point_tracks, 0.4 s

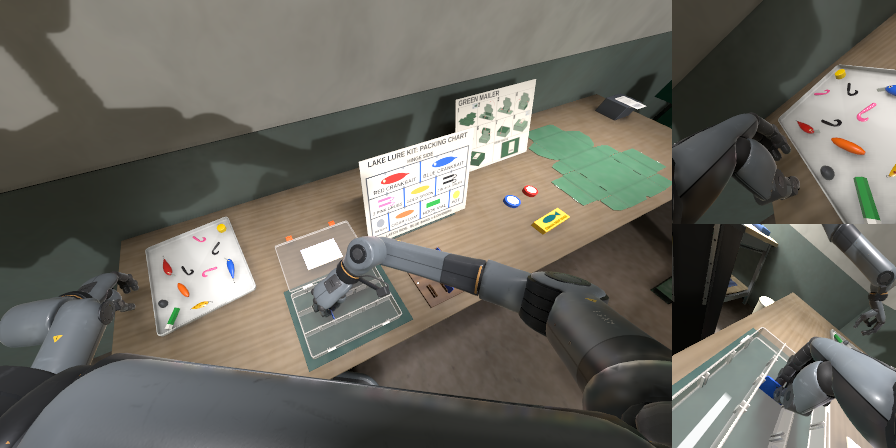R -16 236 675, -1 62 78, -88 36 -30, 0, tips 17 40 123, 24 54 124, 6 53 124, -14 43 56. L -545 193 640, -2 55 83, 40 77 -50, 34, tips 17 -21 123, 26 -72 124, 6 -72 124, -13 -40 66. Base. Head 6 54. Camera 729, 0 -58 -81
0: (328.8, 290.1, 0.582)
1: (332.4, 306.0, 0.678)
2: (326.1, 309.3, 0.672)
3: (0.017, 0.040, 0.123)
4: (0.024, 0.054, 0.124)
5: (0.006, 0.053, 0.124)
6: (-0.014, 0.043, 0.056)
10: (91.5, 279.6, 0.540)
11: (128.6, 305.5, 0.626)
12: (129.0, 286.8, 0.653)
13: (0.017, -0.021, 0.123)
14: (0.026, -0.072, 0.124)
15: (0.006, -0.072, 0.124)
16: (-0.013, -0.040, 0.066)
base: (0.000, 0.000, 0.000)
head: (0.105, 0.946)

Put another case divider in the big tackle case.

0: (328.6, 291.0, 0.586)
1: (332.2, 306.5, 0.682)
2: (325.9, 309.9, 0.677)
3: (0.017, 0.038, 0.122)
4: (0.024, 0.055, 0.124)
5: (0.006, 0.054, 0.124)
6: (-0.013, 0.043, 0.056)
10: (91.4, 279.7, 0.540)
11: (128.5, 305.6, 0.626)
12: (128.9, 286.8, 0.653)
16: (-0.013, -0.040, 0.067)
base: (0.000, 0.000, 0.001)
